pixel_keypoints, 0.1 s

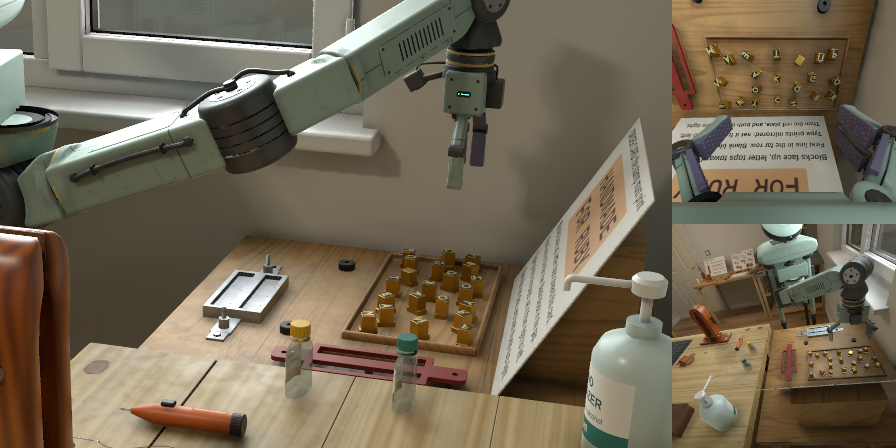R 170 -65 1520, -4 95 31, 24 -29 93, 120. Base. Camera 585, 4 -95 -31

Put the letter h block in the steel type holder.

R632307502621450515629421491 B500500500
